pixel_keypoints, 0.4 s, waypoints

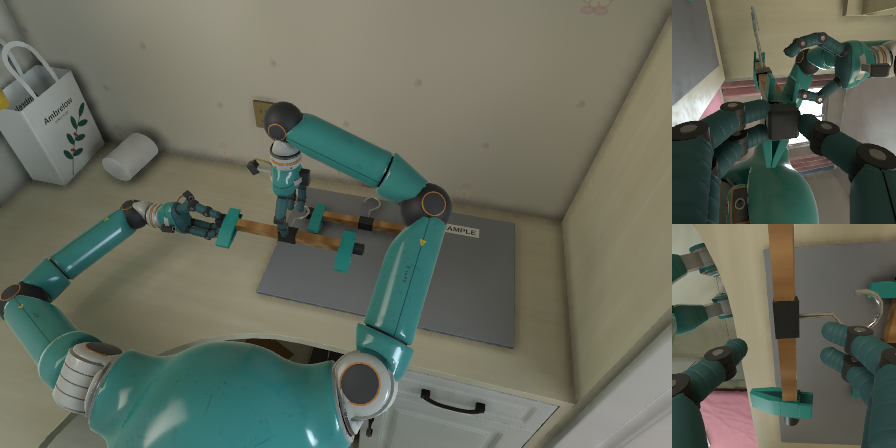R -98 -15 1006, -2 71 70, 25 -68 69, 60, tips 0 -39 146, 12 38 147, -12 38 146. L -271 -9 1078, 95 6 -32, -21 -63 -75, 21, tips 0 19 145, 12 -19 146, -12 -19 146. Base. Camera 987, -1 -67 -74

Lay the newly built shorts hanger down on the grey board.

R450422500446509498459469502t500500500i500500500m500501500 L339488501380487505384498494t500474487i500518494m500517494 B500499500
